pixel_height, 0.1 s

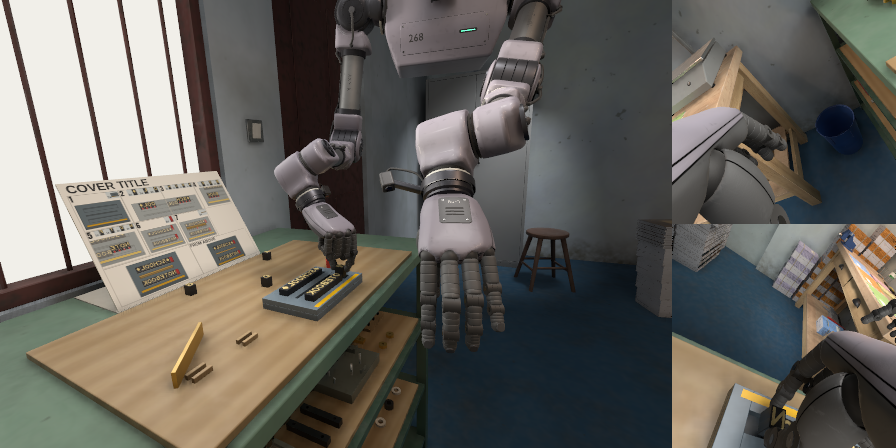R -4 229 648, 0 100 0, 74 0 -67, 6, tips 14 31 124, 22 60 126, 5 44 63, -12 42 56, -28 39 51. L 111 187 352, 0 100 0, 25 0 97, 96, tips 15 12 123, 26 -105 124, 5 -106 125, -16 -106 122, -40 -102 103. Base. Camera 292, -1 21 98, 100 5 0

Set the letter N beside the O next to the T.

R339267058500500500494t503512497i499487496m500500500r500500500l500499501 L436309104 B500500500
